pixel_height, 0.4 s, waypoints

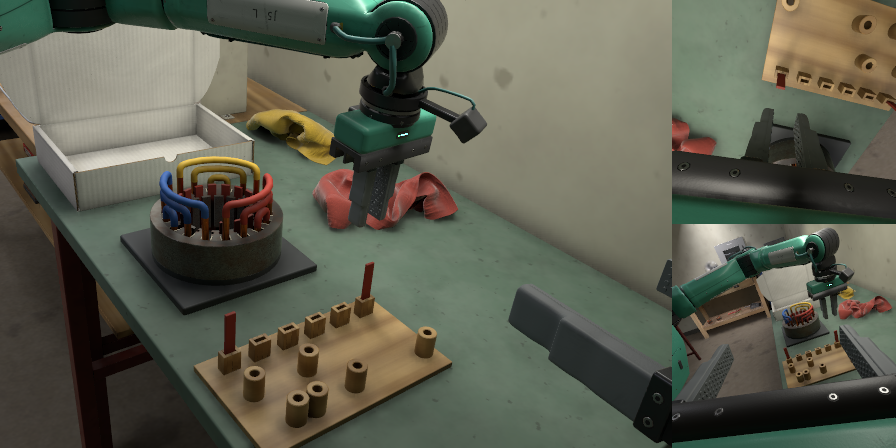R 160 180 271, -51 7 86, 86 12 50, 110. L 69 345 660, -6 100 5, -74 -1 -67, 22. Camera 496, 4 48 87, 100 -9 0

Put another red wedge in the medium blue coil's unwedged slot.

R618297316500500500500 L379237120501508499500
